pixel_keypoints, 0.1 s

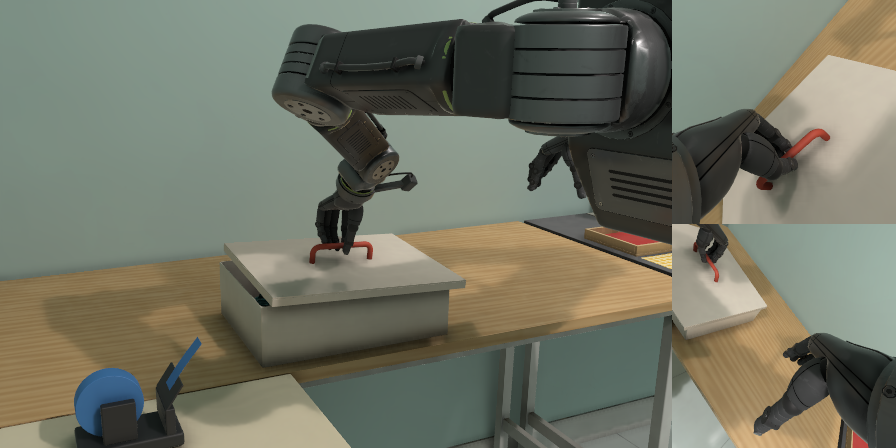R 384 -62 1251, -1 97 25, -66 -19 73, 81, tips 12 -11 103, 17 85 105, 3 89 105, -11 91 102, -23 88 86. L 14 39 1239, -8 97 24, 38 25 -89, 2, tips 13 -29 105, 18 -43 106, 3 -44 103, -10 -45 102, -23 -43 91. Base. Camera 492, 0 -97 -25

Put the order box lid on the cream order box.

Rt501500500i500504498m500500500r500500500l500500500 L513431501509534503505530499t500486496i499509496m500505498r500501499l500500500 B500500500
